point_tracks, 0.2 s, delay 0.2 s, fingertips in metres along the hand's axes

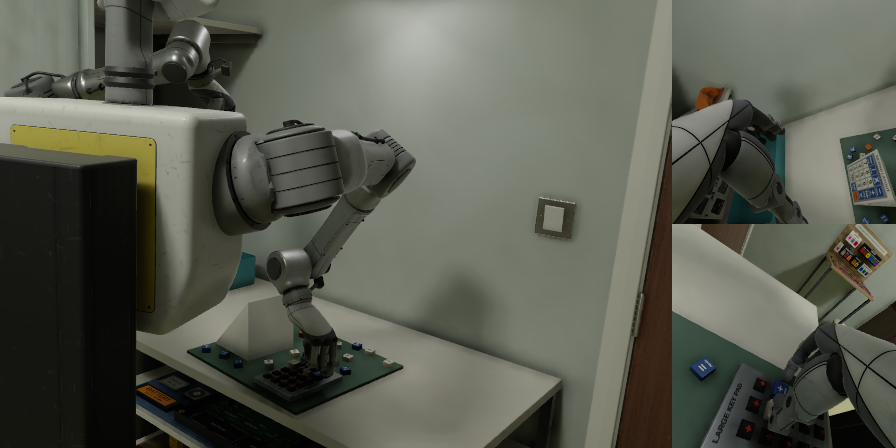R -39 313 1330, -7 98 20, 62 20 -76, 9, tips 17 33 122, 18 69 124, 7 48 75, -11 44 67. L -261 -181 1408, -7 98 20, -32 17 -93, 104, tips 9 10 133, 25 -112 135, 6 -113 135, -11 -113 131. Base. Camera 621, 7 -98 -20
0: (320.2, 317.4, 1.306)
1: (312.6, 368.5, 1.341)
2: (320.8, 373.8, 1.319)
3 thumb: (0.017, 0.033, 0.122)
4 index: (0.018, 0.069, 0.124)
5 middle: (0.007, 0.048, 0.075)
6 ring: (-0.011, 0.044, 0.067)
10: (219.9, 87.4, 1.384)
11: (204.0, 143.6, 1.351)
12: (231.4, 140.8, 1.466)
13 thumb: (0.009, 0.010, 0.133)
14 index: (0.025, -0.112, 0.135)
15 middle: (0.006, -0.113, 0.135)
16 ring: (-0.011, -0.113, 0.131)
base: (0.000, 0.000, 0.000)

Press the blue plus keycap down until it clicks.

0: (320.1, 315.9, 1.305)
1: (312.5, 367.1, 1.341)
2: (320.9, 372.4, 1.318)
5 middle: (0.007, 0.047, 0.080)
6 ring: (-0.011, 0.043, 0.071)
